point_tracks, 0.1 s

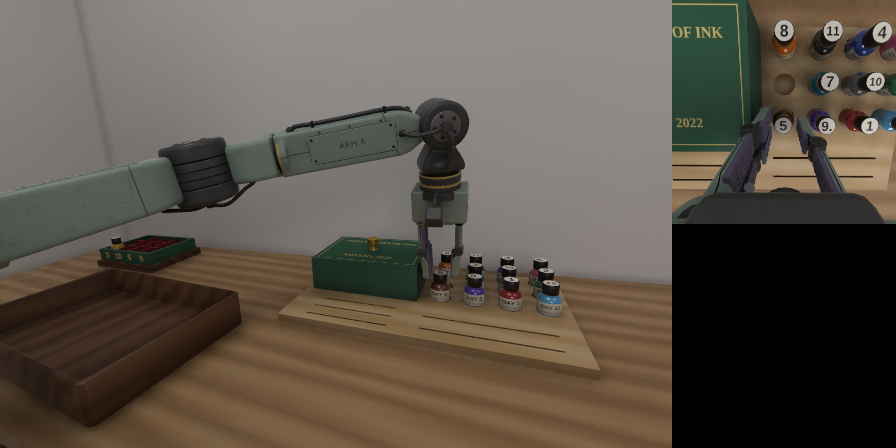R 187 73 584, 14 90 41, 91 4 -40, 33. Base. Camera 293, -6 -97 -23
0: (439.2, 201.2, 0.535)
1: (424.9, 262.5, 0.595)
2: (455.7, 265.1, 0.573)
base: (0.000, 0.000, 0.000)

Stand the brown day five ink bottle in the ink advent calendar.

0: (439.1, 207.4, 0.537)
1: (424.9, 267.9, 0.597)
2: (455.6, 270.7, 0.575)
